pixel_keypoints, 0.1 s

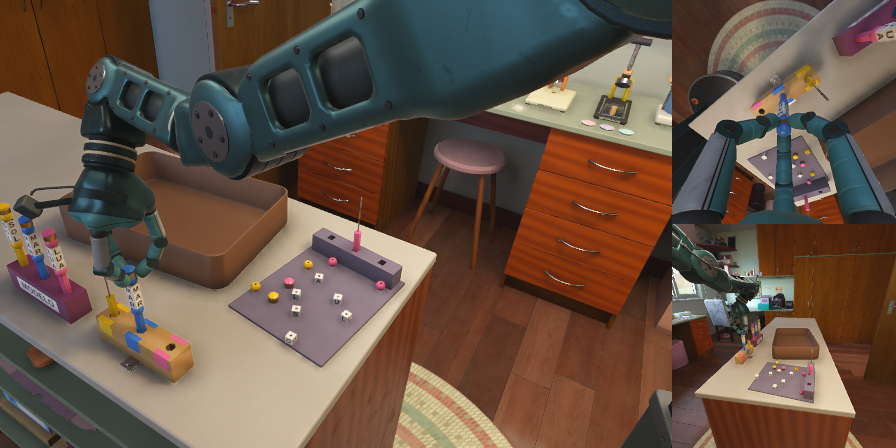R -287 63 675, -6 82 56, 12 -55 82, 15, tips 0 -16 153, 13 8 153, -14 8 153. Base. Camera 614, 6 -83 -56

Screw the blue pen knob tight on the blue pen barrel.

R277457501289574511297561492t500505499i497498498m504498498 B500500500
